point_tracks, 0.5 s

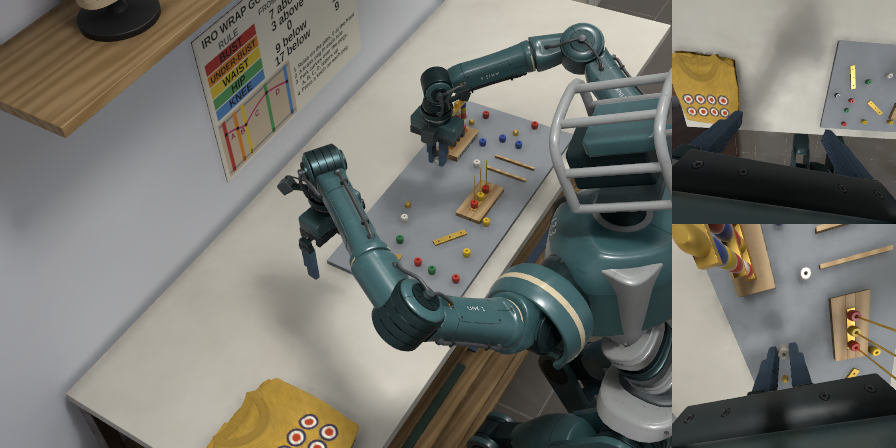R 230 -148 2049, 9 68 73, 83 36 -44, 16. L 1 49 1624, 10 69 72, 68 -58 46, 110. Base. Camera 2289, -10 -69 -72
0: (436.1, 116.5, 1.962)
1: (429.8, 154.7, 2.057)
2: (443.6, 159.8, 2.042)
10: (328.4, 203.3, 1.538)
11: (359.7, 229.3, 1.654)
12: (310.5, 272.2, 1.594)
base: (0.000, 0.000, 0.000)

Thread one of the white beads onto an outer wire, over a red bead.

0: (475.1, 103.4, 1.884)
1: (470.2, 145.0, 1.975)
2: (478.4, 147.9, 1.966)
10: (328.5, 203.2, 1.538)
11: (359.7, 229.3, 1.654)
12: (310.5, 272.2, 1.594)
